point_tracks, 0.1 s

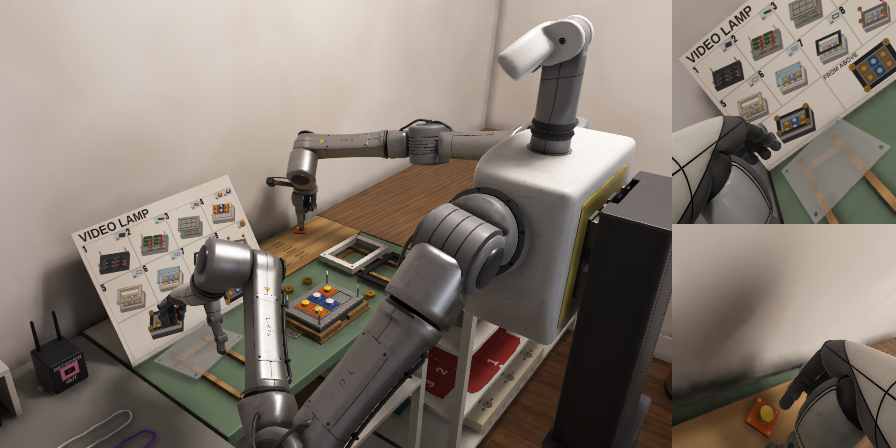R -100 -11 1747, -1 89 45, 6 -45 89, 22, tips 14 24 134, 16 78 136, 7 47 80, -11 43 71. L -262 211 1152, -1 89 45, 77 29 -56, 104, tips 8 20 127, 25 -123 129, 7 -122 130, -12 -123 125. Base. Camera 830, 1 -89 -45
0: (300.1, 181.1, 1.693)
1: (299.9, 222.3, 1.728)
2: (301.6, 216.0, 1.766)
3: (0.014, 0.024, 0.134)
4: (0.016, 0.078, 0.136)
5: (0.007, 0.047, 0.080)
6: (-0.011, 0.043, 0.071)
10: (193.1, 279.2, 1.098)
11: (220.7, 345.1, 1.117)
12: (179.2, 320.0, 1.187)
13: (0.008, 0.020, 0.127)
14: (0.025, -0.123, 0.129)
15: (0.007, -0.122, 0.130)
16: (-0.012, -0.123, 0.125)
base: (0.000, 0.000, 0.000)

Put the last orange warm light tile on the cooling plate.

0: (299.3, 181.7, 1.703)
1: (299.4, 222.4, 1.739)
2: (300.9, 216.5, 1.774)
3: (0.015, 0.026, 0.134)
4: (0.016, 0.073, 0.136)
6: (-0.011, 0.043, 0.072)
10: (193.2, 279.1, 1.098)
11: (220.8, 345.1, 1.117)
12: (179.3, 319.9, 1.187)
13: (0.007, 0.020, 0.127)
14: (0.025, -0.124, 0.129)
16: (-0.012, -0.124, 0.125)
